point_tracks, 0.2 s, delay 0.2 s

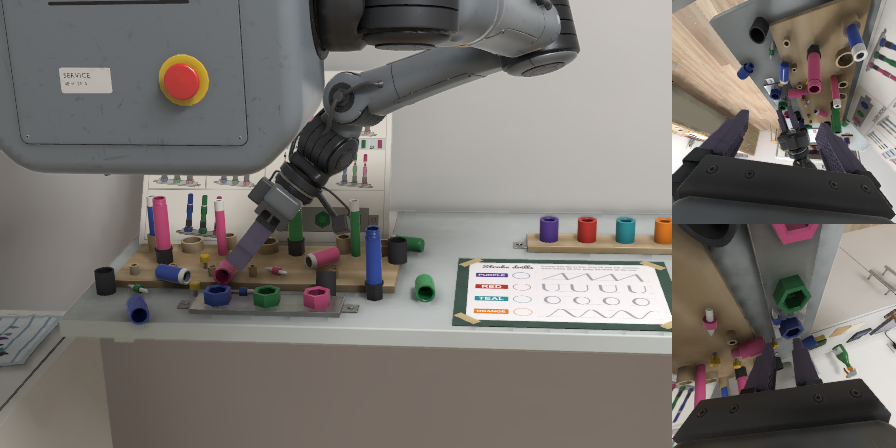R -139 48 1559, -62 78 13, -5 12 -99, 26. L -304 -102 1607, 53 84 -8, 58 -29 76, 94. Base. Camera 621, -4 -94 -33
0: (289.8, 191.8, 1.543)
1: (241.5, 253.6, 1.581)
2: (237.0, 258.4, 1.536)
10: (92.3, 88.6, 1.617)
11: (159.7, 146.4, 1.651)
12: (104.8, 164.4, 1.564)
base: (0.000, 0.000, 0.000)

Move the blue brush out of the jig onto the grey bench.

0: (290.9, 201.0, 1.548)
1: (242.7, 262.2, 1.586)
2: (238.3, 267.4, 1.541)
10: (92.7, 88.7, 1.617)
11: (160.1, 146.4, 1.651)
12: (105.3, 164.5, 1.564)
